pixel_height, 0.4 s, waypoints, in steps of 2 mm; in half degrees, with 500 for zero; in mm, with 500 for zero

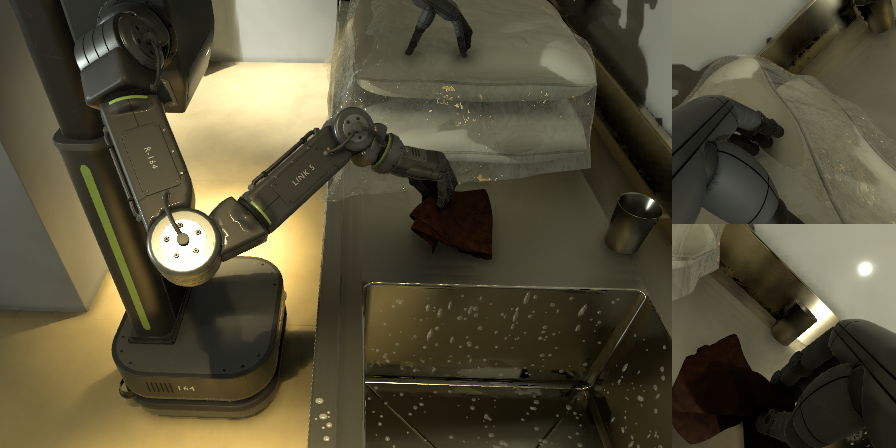R 176 545 687, 39 92 -1, 92 -39 -3, 8, tips 14 26 104, 19 47 107, 4 47 106, -11 41 103, -23 40 92. L 186 388 911, 0 100 0, -100 0 3, 81, tips 13 10 103, 18 -89 104, 3 -90 105, -11 -90 102, -24 -88 86. Camera 1421, 0 67 75, 100 0 0

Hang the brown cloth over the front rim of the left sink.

R439158483500500481492t502529488i497482492m500489495r501497499l500500500 L436050516500500500500
